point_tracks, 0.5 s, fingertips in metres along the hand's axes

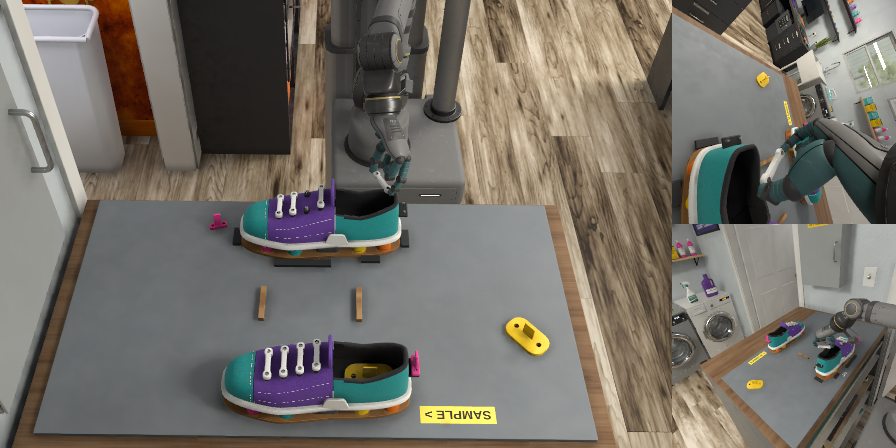R 83 -77 1360, -27 74 62, 47 66 -58, 33, tips 13 7 105, 13 67 105, 5 37 54. Base. Camera 1997, 1 -67 -75
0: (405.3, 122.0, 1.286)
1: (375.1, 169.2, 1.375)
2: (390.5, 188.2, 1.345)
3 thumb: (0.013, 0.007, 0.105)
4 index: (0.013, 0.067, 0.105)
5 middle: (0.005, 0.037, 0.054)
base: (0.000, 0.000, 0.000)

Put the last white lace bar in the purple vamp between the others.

0: (330.1, 131.9, 1.288)
1: (309.1, 173.5, 1.385)
2: (308.9, 188.7, 1.360)
3 thumb: (0.013, 0.016, 0.104)
4 index: (0.013, 0.059, 0.105)
5 middle: (0.005, 0.037, 0.052)
